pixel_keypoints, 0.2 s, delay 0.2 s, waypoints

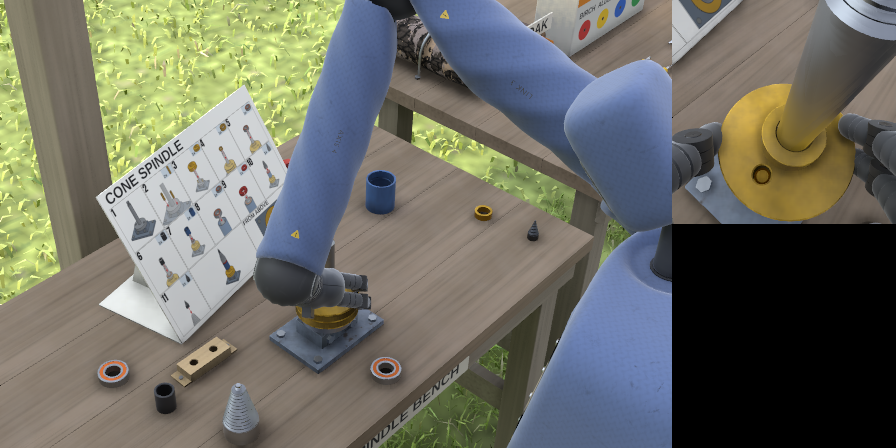R -21 120 1773, 16 15 98, 99 1 -16, 93, tips 0 -57 176, 15 54 178, -15 62 178. Base. Camera 1297, 1 -78 -62

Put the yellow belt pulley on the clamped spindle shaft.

R475591499453600499521602499t500498500i500502500m500503500 B500500500
